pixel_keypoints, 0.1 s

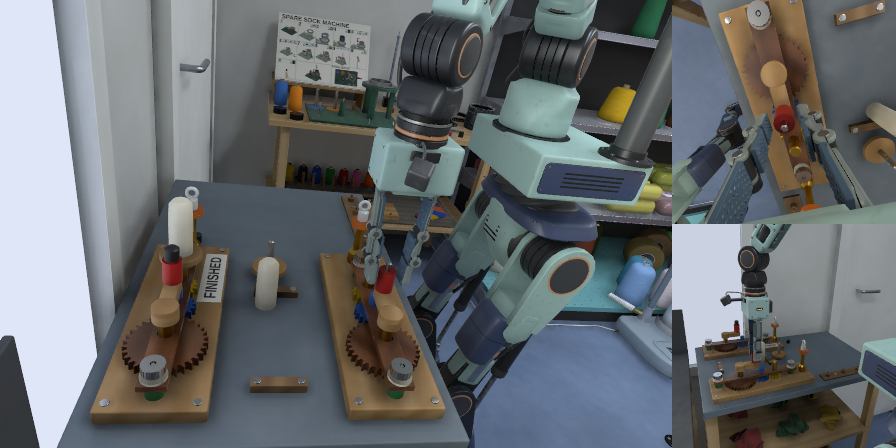R 72 58 616, -15 88 46, -98 -6 -20, 34. Base. Camera 447, 15 -88 -46

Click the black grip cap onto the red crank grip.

R569404483568532483530528485
